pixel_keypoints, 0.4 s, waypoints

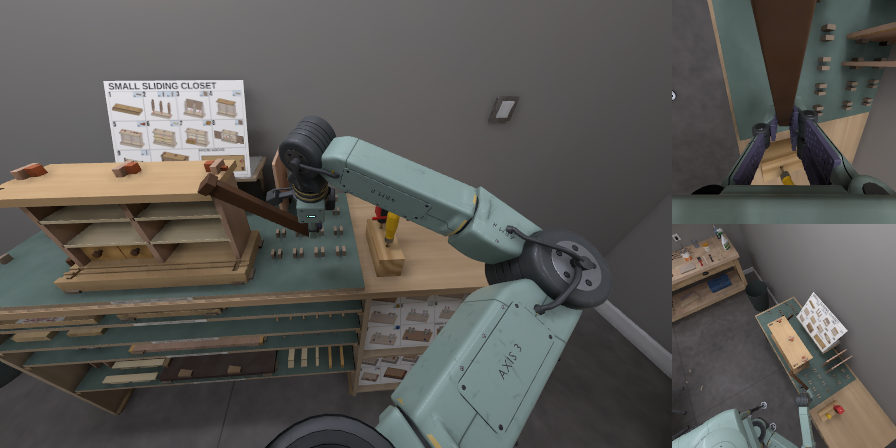R -56 12 547, -6 52 85, -6 -85 52, 13. Base. Camera 510, 0 -80 -60

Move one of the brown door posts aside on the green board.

R476459505475515497477505488 B500500500
